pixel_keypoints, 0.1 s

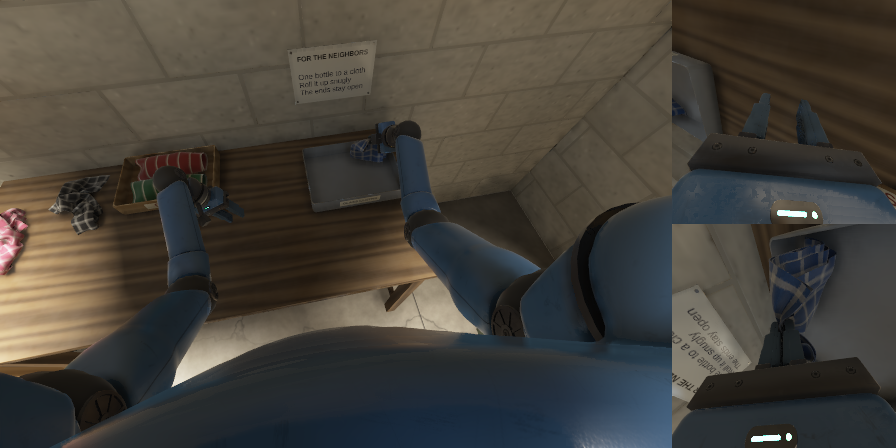R 136 -307 957, -30 -23 92, 14 95 28, 7. L -329 -29 857, 41 36 84, -89 35 29, 39. Base. Camera 836, 0 -48 -88

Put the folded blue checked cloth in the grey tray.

R553379507537378508536385505 L368461500 B500500500
